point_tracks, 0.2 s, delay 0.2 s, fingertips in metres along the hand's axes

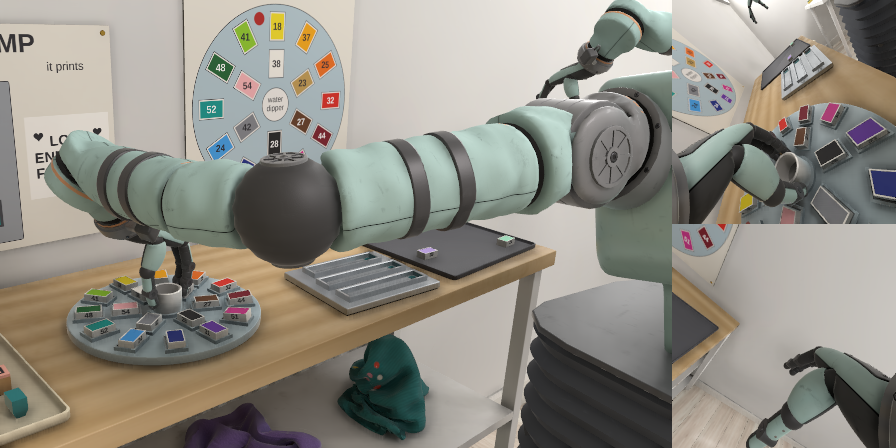R 424 -203 1301, -5 95 31, -54 -29 79, 81, tips 13 -10 103, 18 89 104, 3 90 105. L -214 88 862, -3 95 31, -46 26 -85, 36, tips 13 -15 104, 18 -63 105, 3 -63 106. Base. Camera 1199, 5 -95 -31
0: (565.9, 52.9, 1.264)
1: (577.6, 121.6, 1.261)
2: (535.5, 113.0, 1.340)
3 thumb: (0.013, -0.010, 0.103)
4 index: (0.018, 0.089, 0.104)
5 middle: (0.003, 0.090, 0.105)
10: (161.5, 201.4, 0.825)
11: (151.1, 300.0, 0.838)
12: (180.4, 284.7, 0.885)
13 thumb: (0.013, -0.015, 0.104)
14 index: (0.018, -0.063, 0.105)
15 middle: (0.003, -0.063, 0.106)
base: (0.000, 0.000, 0.000)

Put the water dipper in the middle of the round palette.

0: (566.1, 52.8, 1.264)
1: (577.8, 121.5, 1.261)
2: (535.7, 112.9, 1.340)
10: (161.3, 201.0, 0.824)
11: (147.4, 301.5, 0.832)
12: (183.2, 282.8, 0.890)
13 thumb: (0.013, -0.009, 0.104)
14 index: (0.018, -0.069, 0.105)
15 middle: (0.003, -0.070, 0.106)
